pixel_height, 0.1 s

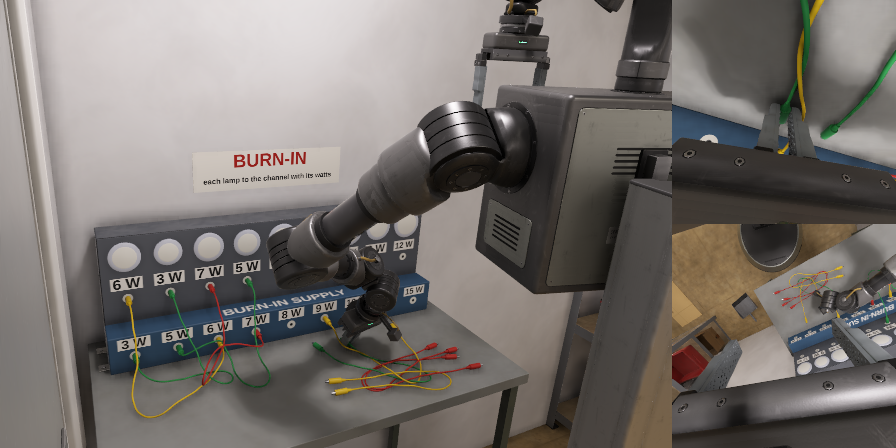R 330 78 1017, 0 100 0, -97 0 -23, 110. L 64 696 1156, -33 87 38, -75 0 -66, 12. Base. Camera 712, 2 32 95, 100 -5 0

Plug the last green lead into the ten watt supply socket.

L347337021500500500488 B500500500
